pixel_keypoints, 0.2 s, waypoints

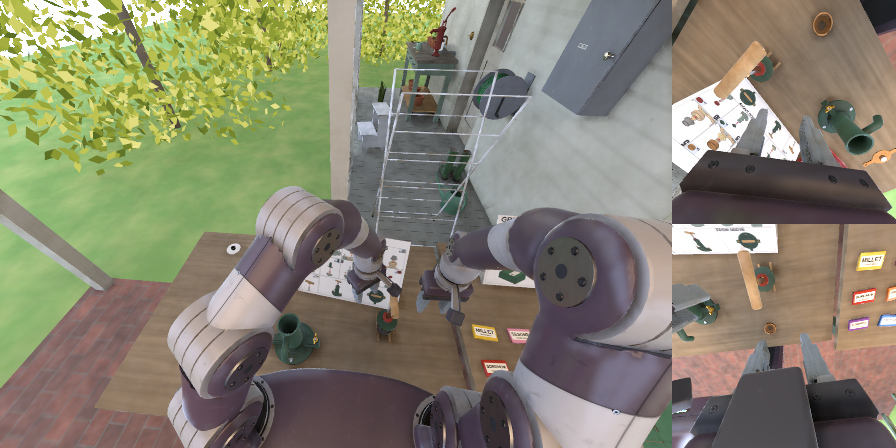R 238 205 605, -3 70 72, 100 6 -1, 46. L 87 202 712, 6 69 72, -85 42 -33, 46. Base. Camera 959, 0 -69 -72

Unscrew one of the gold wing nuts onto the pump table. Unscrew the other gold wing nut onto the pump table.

R585594559558627549582630555 L505569496501617486513591505 B500500500
